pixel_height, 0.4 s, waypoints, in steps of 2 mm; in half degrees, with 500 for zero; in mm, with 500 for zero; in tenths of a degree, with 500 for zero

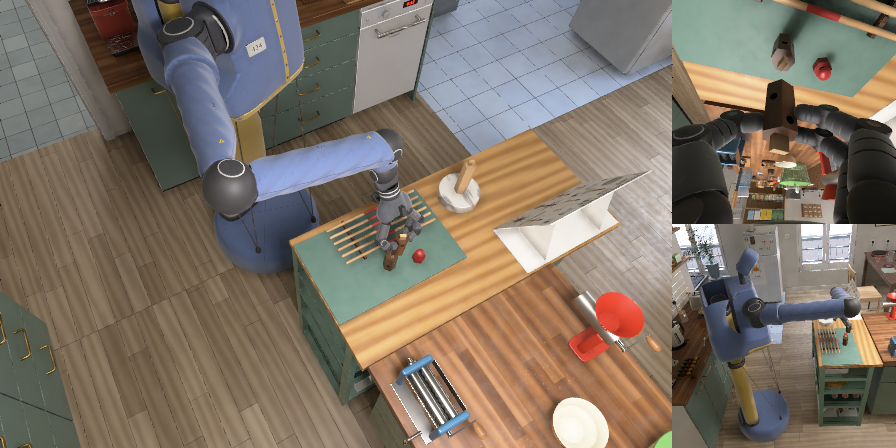R 236 1331 719, 29 88 -36, 77 0 64, 32, tips 0 -33 160, 15 21 160, -15 22 160. Base. Camera 2419, 2 86 50, 100 -3 0

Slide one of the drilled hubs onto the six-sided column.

R434196577506459500485t500509497i500492496m500492496 B500500500
